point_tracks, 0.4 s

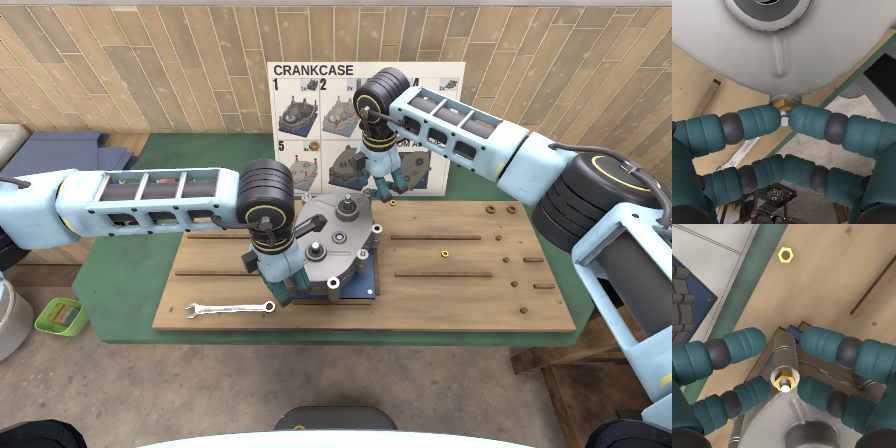R 85 -76 658, 7 53 84, 52 70 -49, 19, tips 19 -18 109, 19 17 109, -19 16 109, -19 -17 109. L -97 102 542, -7 61 79, 60 65 -46, 3, tips 19 10 108, 19 -9 107, -19 -5 107, -19 4 107. Base. Head 0 55. Camera 606, 0 -57 -82
0: (377.7, 145.7, 0.557)
1: (369.8, 181.8, 0.668)
2: (380.3, 193.5, 0.649)
3: (0.019, -0.018, 0.109)
4: (0.019, 0.017, 0.109)
5: (-0.019, 0.016, 0.109)
6: (-0.019, -0.017, 0.109)
10: (273.3, 243.0, 0.447)
11: (283.0, 286.1, 0.537)
12: (276.2, 276.5, 0.547)
13: (0.019, 0.010, 0.108)
14: (0.019, -0.009, 0.107)
15: (-0.019, -0.005, 0.107)
16: (-0.019, 0.004, 0.107)
base: (0.000, 0.000, 0.000)
head: (0.000, 0.961)

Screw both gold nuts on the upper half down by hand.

0: (372.8, 143.8, 0.560)
1: (358.2, 183.7, 0.665)
2: (375.8, 184.2, 0.664)
3: (0.019, -0.017, 0.109)
10: (272.5, 238.0, 0.453)
11: (276.5, 277.8, 0.546)
12: (280.0, 267.8, 0.557)
13: (0.019, 0.006, 0.106)
14: (0.019, -0.006, 0.105)
15: (-0.019, -0.001, 0.105)
16: (-0.019, 0.001, 0.105)
head: (0.002, 0.961)
